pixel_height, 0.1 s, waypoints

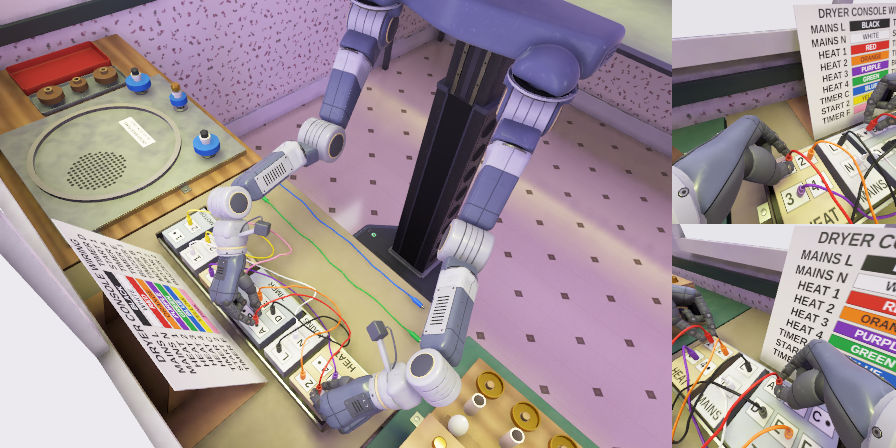R -116 836 420, 49 83 -27, -52 2 -86, 0, tips 14 37 125, 16 59 126, 7 44 64, -10 43 57, -21 41 52. L 27 834 272, -34 83 45, 78 -1 62, 0, tips 14 -37 125, 17 -58 127, 7 -45 64, -11 -42 57, -22 -42 52. Base. Camera 920, 5 78 63, 100 -7 0

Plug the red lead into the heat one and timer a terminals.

R252315082497500497500t502509497i501491497m500500500r500500499l500500500 L320390082500500500500t502490497i501511497m500500500r500500500l501500500 B500500500
